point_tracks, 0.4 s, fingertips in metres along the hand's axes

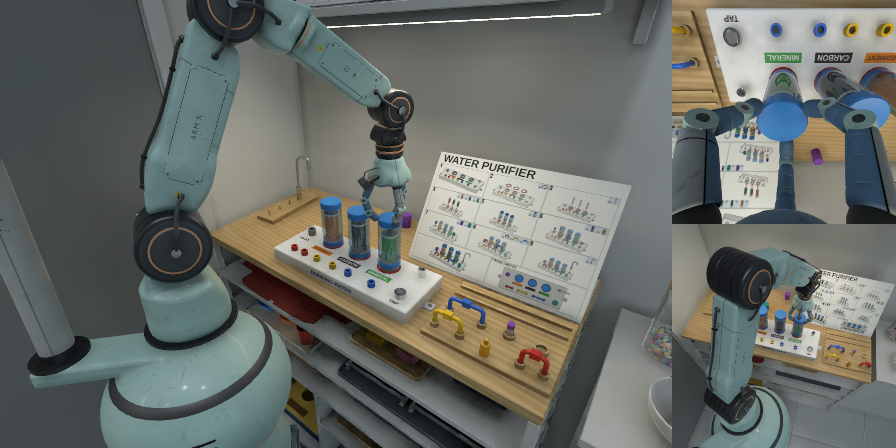R 124 -18 875, 6 87 48, -32 -44 84, 50, tips 0 -33 146, 26 15 145, -29 21 146. Base. Camera 591, -5 -88 -48
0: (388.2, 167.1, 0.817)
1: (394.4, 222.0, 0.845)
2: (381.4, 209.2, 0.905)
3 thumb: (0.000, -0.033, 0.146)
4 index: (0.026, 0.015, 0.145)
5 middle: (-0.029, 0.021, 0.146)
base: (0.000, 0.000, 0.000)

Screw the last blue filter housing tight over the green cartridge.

0: (388.2, 163.4, 0.812)
1: (393.2, 217.2, 0.846)
2: (382.9, 207.3, 0.893)
3 thumb: (0.000, -0.012, 0.138)
4 index: (0.003, 0.001, 0.133)
5 middle: (-0.003, 0.002, 0.133)
